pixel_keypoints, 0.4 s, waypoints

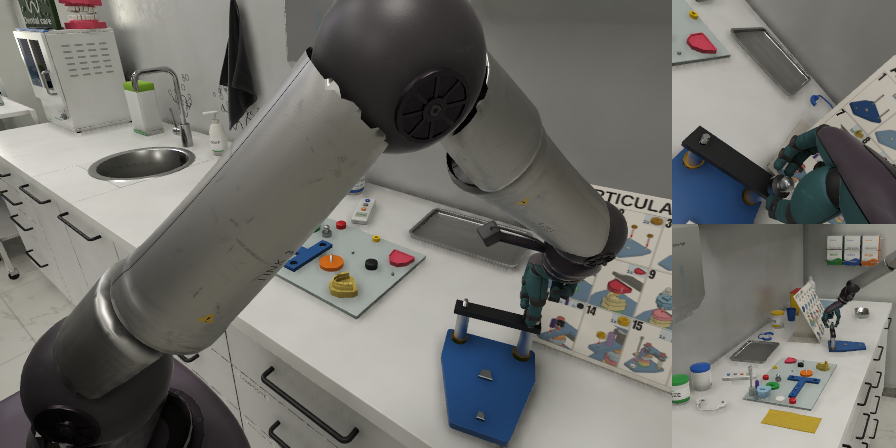R 316 141 653, 1 89 46, 38 -42 82, 28, tips 15 25 124, 24 68 125, 6 69 126, -10 40 66, -21 39 60. Base. Camera 549, -1 -88 -48

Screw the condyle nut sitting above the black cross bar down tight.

R714537491703639510688623483t501508498i499496499m500495498r500500498l500500498 B499500500
